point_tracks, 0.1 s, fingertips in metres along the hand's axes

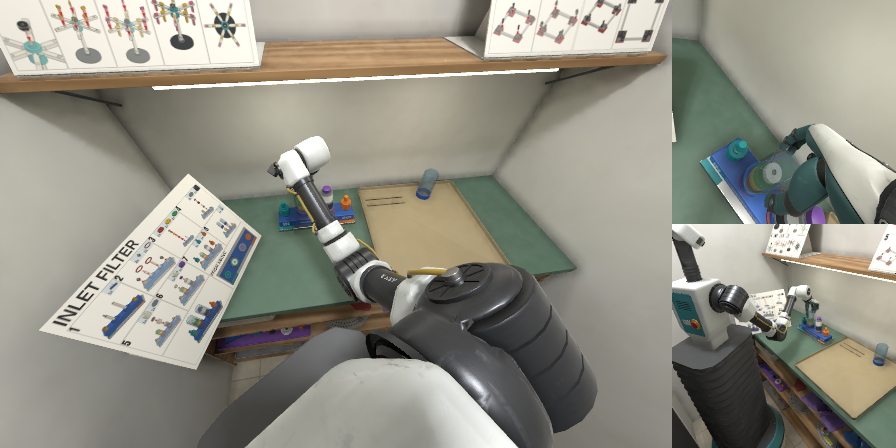R -118 -116 761, 0 63 77, -46 -69 56, 64, tips 15 7 125, 23 86 126, 6 87 126, -10 40 66, -21 39 59. Base. Head -38 50. Camera 669, 1 -63 -77
0: (295.4, 158.7, 0.668)
1: (305.0, 196.7, 0.737)
2: (295.8, 181.8, 0.785)
3 thumb: (0.015, 0.007, 0.125)
4 index: (0.023, 0.086, 0.126)
5 middle: (0.006, 0.087, 0.126)
6 ring: (-0.010, 0.040, 0.066)
7 little: (-0.021, 0.039, 0.059)
base: (0.000, 0.000, 0.000)
head: (-0.664, 0.872)

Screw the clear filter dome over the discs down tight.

0: (295.6, 158.8, 0.668)
1: (309.8, 194.0, 0.746)
2: (290.8, 184.3, 0.776)
4 index: (0.023, 0.085, 0.126)
6 ring: (-0.010, 0.040, 0.065)
